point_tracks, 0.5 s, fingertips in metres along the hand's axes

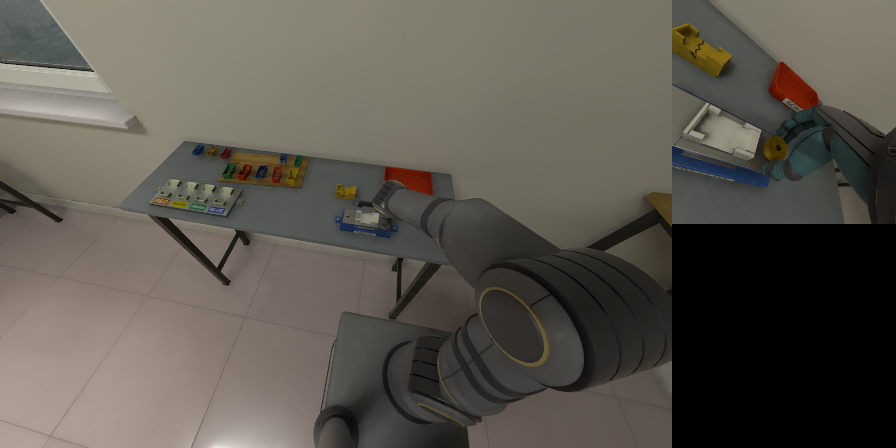R 156 -19 666, 0 59 81, 51 -69 51, 39, tips 13 12 104, 21 64 105, 5 63 105. Base. Camera 576, 0 -59 -81
0: (396.5, 187.9, 0.569)
1: (383.6, 223.6, 0.652)
2: (391.4, 210.1, 0.681)
3 thumb: (0.013, 0.012, 0.104)
4 index: (0.021, 0.064, 0.105)
5 middle: (0.005, 0.063, 0.105)
base: (0.000, 0.000, 0.000)

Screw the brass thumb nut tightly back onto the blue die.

0: (396.4, 182.4, 0.572)
1: (383.3, 219.7, 0.652)
2: (391.4, 204.6, 0.686)
3 thumb: (0.013, 0.010, 0.104)
4 index: (0.020, 0.069, 0.106)
5 middle: (0.005, 0.069, 0.105)
